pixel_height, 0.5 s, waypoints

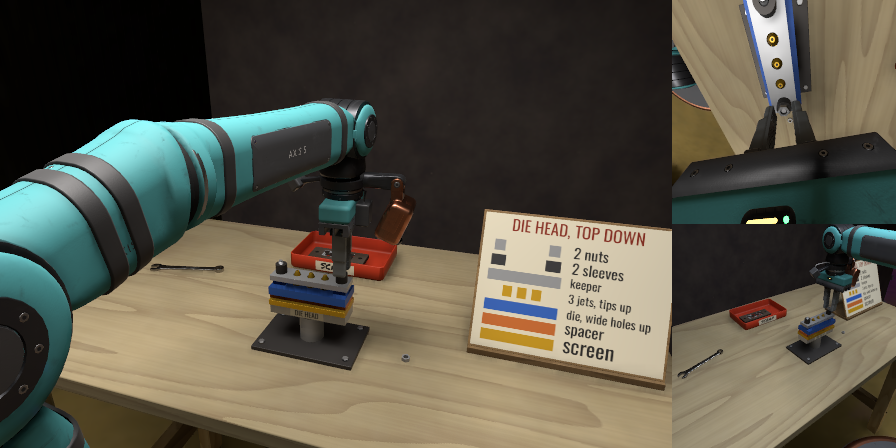R 9 360 707, -1 100 -2, 25 2 97, 22. Base. Camera 519, 0 38 93, 100 0 0

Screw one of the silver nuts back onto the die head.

R341264159500355500500 B500500500
